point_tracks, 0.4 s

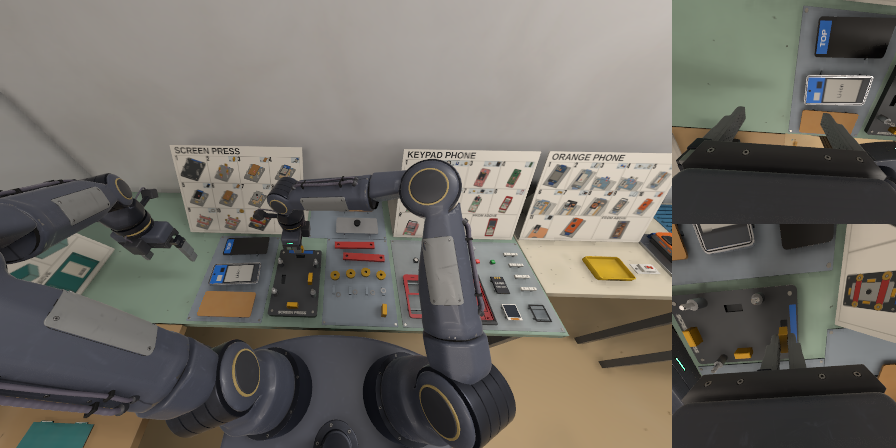R -118 72 701, 0 62 78, 3 -78 62, 11. L -442 84 596, 0 62 78, 100 3 -2, 110. Base. Camera 664, 0 -62 -79
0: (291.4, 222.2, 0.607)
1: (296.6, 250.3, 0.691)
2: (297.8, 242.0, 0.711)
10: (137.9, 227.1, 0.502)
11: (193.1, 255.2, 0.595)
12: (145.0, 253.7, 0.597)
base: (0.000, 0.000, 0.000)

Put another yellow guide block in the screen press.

0: (292.4, 226.4, 0.623)
1: (297.3, 251.9, 0.711)
2: (298.2, 246.6, 0.723)
10: (137.9, 227.3, 0.502)
11: (193.1, 255.3, 0.595)
12: (145.0, 253.7, 0.597)
base: (0.000, 0.000, -0.001)
